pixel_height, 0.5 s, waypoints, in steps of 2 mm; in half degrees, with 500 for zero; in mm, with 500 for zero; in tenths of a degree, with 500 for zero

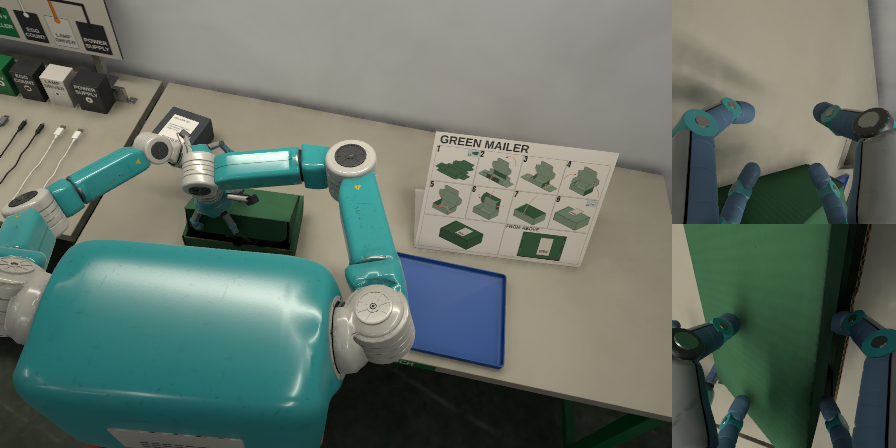R -203 1002 720, 4 96 28, -78 20 -59, 93, tips 0 -53 123, 54 0 123, 0 54 123, -53 0 123. L -213 1072 907, 71 64 29, 15 -54 82, 65, tips 0 39 123, 39 0 123, 0 -39 123, -40 0 123. Base. Camera 1983, 5 82 57, 100 -6 0

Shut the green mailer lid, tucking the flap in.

R220219479504500500486t500500500i497500500m500497500r501500500 L227168455500500500502t500500500i500500500m500498499r500500500 B500500500
